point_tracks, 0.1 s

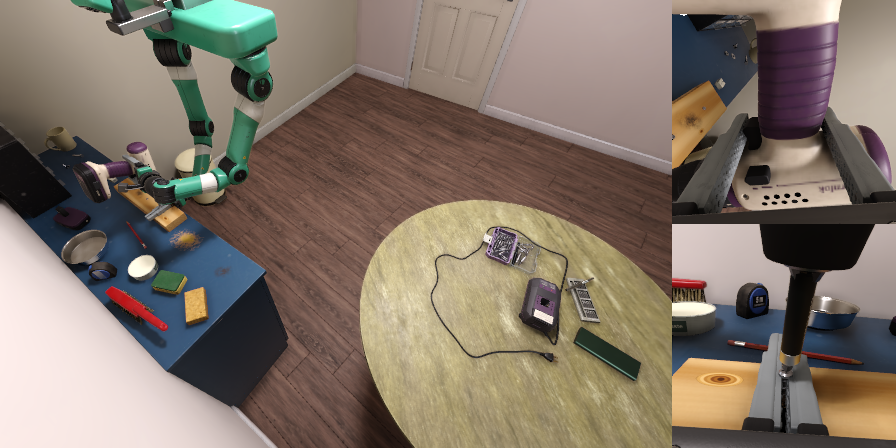R -733 -27 1222, -60 64 -49, -80 -46 38, 3. L -720 -196 1082, -78 -40 49, 9 -84 -54, 65. Base. Camera 1017, -2 -62 -78
0: (174.5, 197.9, 1.280)
1: (150.3, 217.5, 1.217)
2: (147.0, 214.9, 1.226)
10: (144.9, 178.2, 1.024)
11: (125.0, 155.2, 1.059)
12: (131.6, 178.0, 1.106)
base: (0.000, 0.000, 0.000)

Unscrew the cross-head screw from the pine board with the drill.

0: (174.5, 198.3, 1.280)
1: (150.3, 217.9, 1.216)
2: (146.6, 215.0, 1.225)
10: (147.5, 180.5, 1.035)
11: (128.5, 159.6, 1.075)
12: (134.4, 179.7, 1.115)
